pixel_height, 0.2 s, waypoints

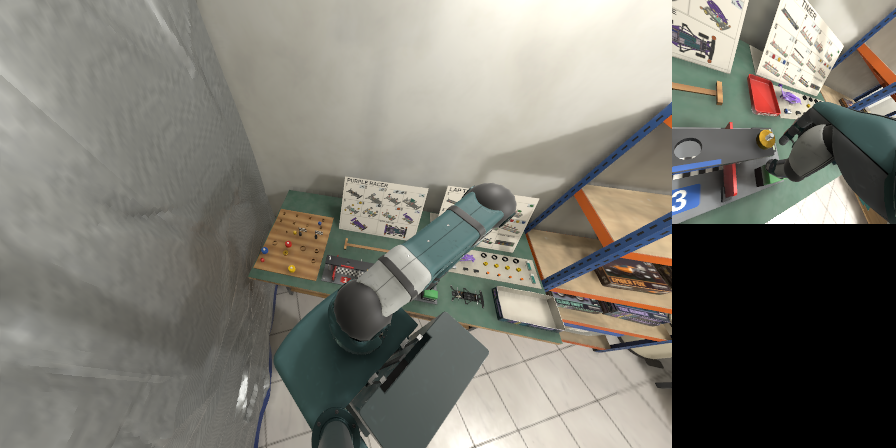R 388 926 380, 0 100 1, 83 0 56, 17, tips 16 25 124, 15 69 126, 7 44 74. Base. Camera 1053, 0 80 59, 100 0 0

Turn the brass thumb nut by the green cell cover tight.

R426274128499496500499t500500500i500499500m500500500 B500500500
